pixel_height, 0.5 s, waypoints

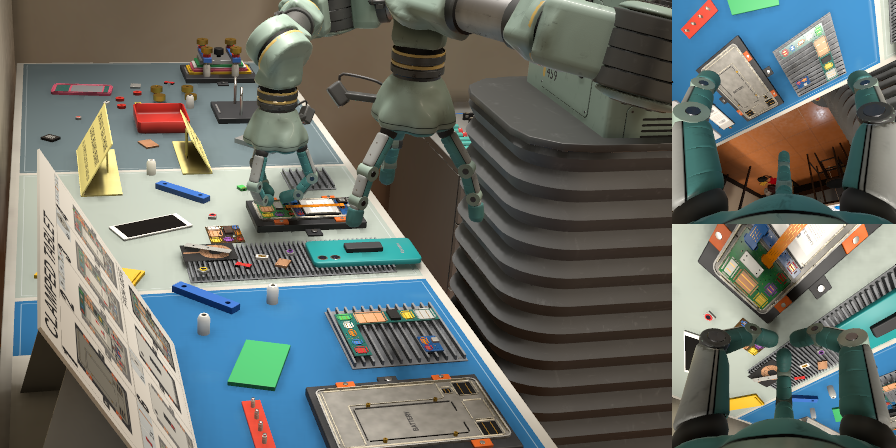R -58 637 1577, 0 100 0, 52 0 -85, 15, tips 0 -16 133, 14 8 133, -13 8 133. L 109 475 1203, 0 100 0, -22 0 97, 142, tips 0 82 147, 71 -41 147, -71 -41 147. Base. Camera 696, 2 39 92, 100 -6 0

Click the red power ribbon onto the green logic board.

R245238054499533500501t500499501i500501501m500500500 L406198221500500500500 B500500500
